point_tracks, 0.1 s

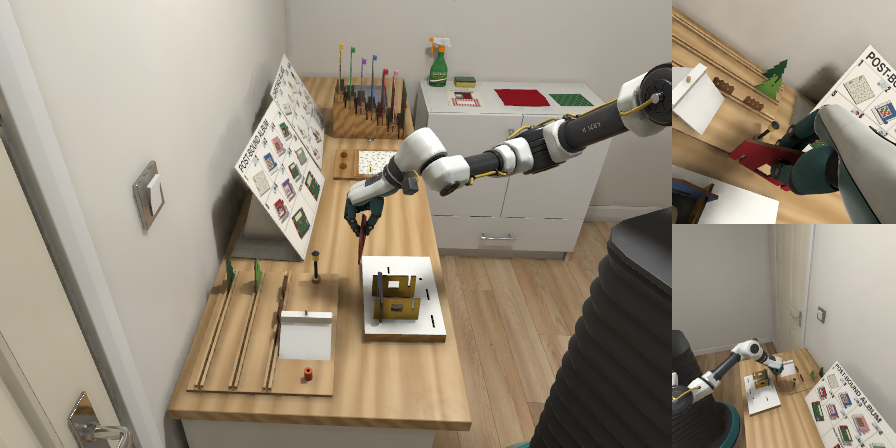R 59 12 1091, -3 82 57, -99 -11 11, 0, tips 15 41 125, 23 55 126, 7 54 125, -10 43 56, -22 41 51. Base. Camera 810, 0 -82 -57
0: (365.8, 180.8, 1.022)
1: (366.7, 229.0, 1.090)
2: (357.6, 227.9, 1.092)
3: (0.015, 0.041, 0.125)
4: (0.023, 0.055, 0.126)
5: (0.007, 0.054, 0.125)
6: (-0.010, 0.043, 0.056)
7: (-0.022, 0.041, 0.051)
base: (0.000, 0.000, 0.000)

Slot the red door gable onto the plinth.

0: (385.3, 180.2, 0.988)
1: (384.5, 229.8, 1.057)
2: (375.1, 228.9, 1.058)
3: (0.017, 0.057, 0.118)
4: (0.022, 0.047, 0.123)
5: (0.006, 0.046, 0.121)
